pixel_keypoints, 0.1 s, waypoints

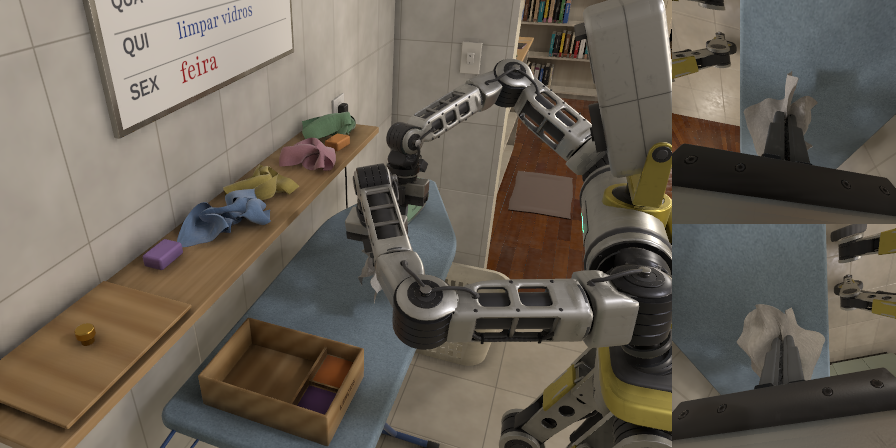R 139 14 1234, -2 92 38, 92 17 -34, 2. L 89 77 1130, 12 72 68, -92 -17 34, 2. Base. Camera 1653, -2 -87 -50

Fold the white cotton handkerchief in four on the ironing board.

R565432500555506501568509499 L539489500536552501550555499
